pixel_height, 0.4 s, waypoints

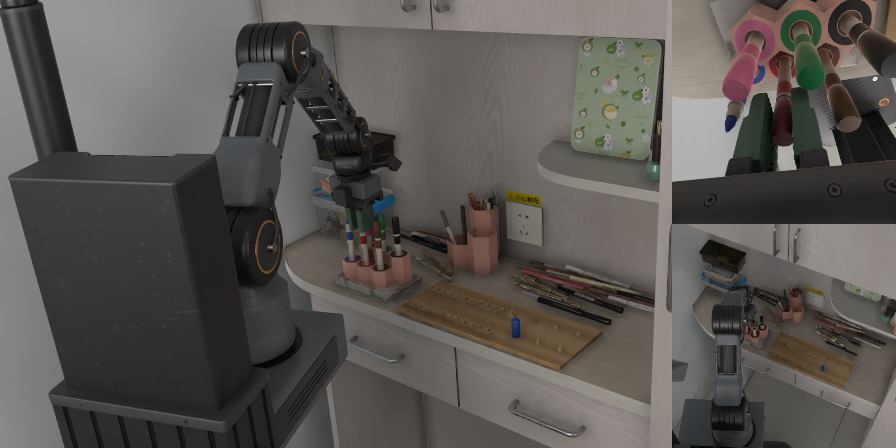R -19 631 1537, 5 100 5, 71 0 -70, 15. Base. Camera 776, -4 38 92, 99 11 0

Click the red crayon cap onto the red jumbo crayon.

R361226135500500500485 B500500500
